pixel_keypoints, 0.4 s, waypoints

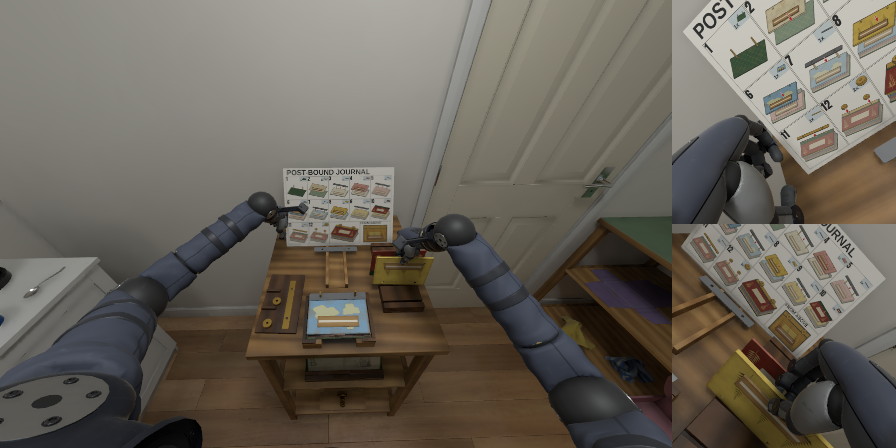R 191 99 640, 0 76 65, -23 -64 74, 0, tips 18 40 124, 23 55 125, 5 51 126, -12 48 121, -28 49 109. L -179 28 786, 0 74 67, 3 67 -74, 16, tips 17 -25 107, 17 -68 108, 6 -43 74, -10 -40 66, -21 -39 60. Base. Camera 631, 0 -78 -63

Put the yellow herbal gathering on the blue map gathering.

R569479458569540436562535436t501538478i496479489m500488493r500495498l500500500 L443469500448518495449504505t501500500m500500500r500500500l500500501 B500500500
